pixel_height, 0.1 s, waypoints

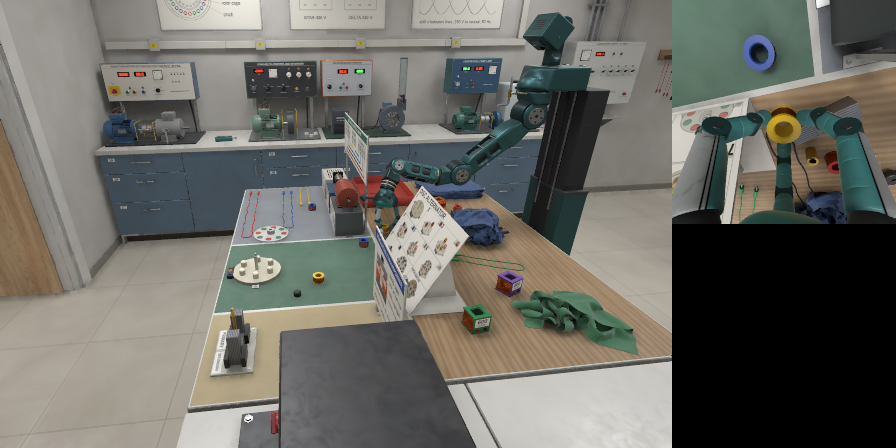R 191 677 1416, -1 100 -5, 59 5 81, 33, tips 0 -26 152, 22 13 152, -21 12 152. Base. Camera 752, 0 42 91, 100 1 0

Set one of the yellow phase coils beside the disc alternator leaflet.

R378230060506504499486t500521491i474485485m526485484 B500500500
